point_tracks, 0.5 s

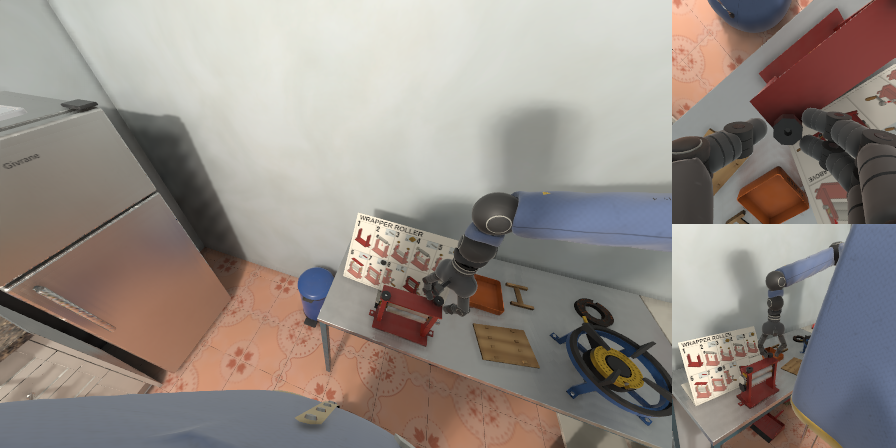R 331 242 709, 0 72 70, -47 -61 63, 34, tips 0 -29 176, 15 28 178, -15 28 178. Camera 880, 0 -72 -70
0: (453.6, 278.8, 0.625)
1: (446.4, 306.7, 0.692)
2: (433.2, 292.5, 0.726)
3: (0.000, -0.029, 0.176)
4: (0.015, 0.028, 0.178)
5: (-0.015, 0.028, 0.178)

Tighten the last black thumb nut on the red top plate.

0: (453.7, 277.8, 0.627)
1: (448.8, 299.6, 0.708)
2: (431.0, 297.7, 0.713)
5: (-0.015, 0.027, 0.177)
